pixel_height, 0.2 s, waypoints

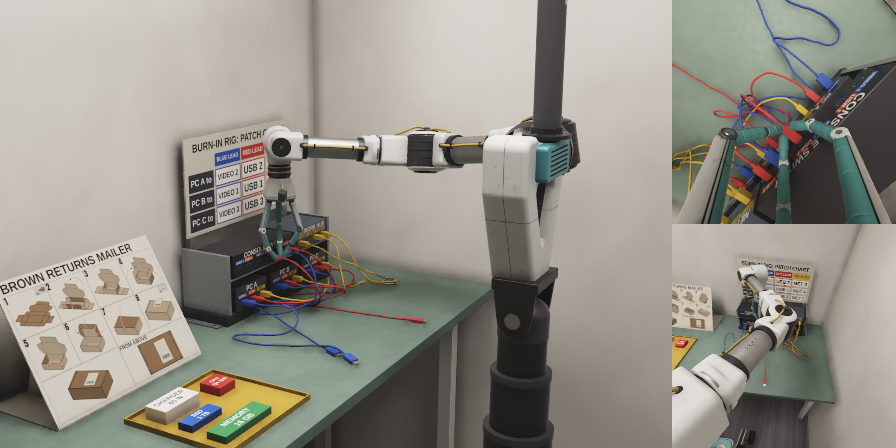R -144 632 2159, 0 100 -3, -93 1 36, 10, tips 0 -8 200, 14 7 201, -9 4 201. Base. Camera 781, 0 25 97, 100 0 0

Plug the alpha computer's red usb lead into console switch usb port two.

R279253150500500500490t500499500i492497497m506498498 B500500500
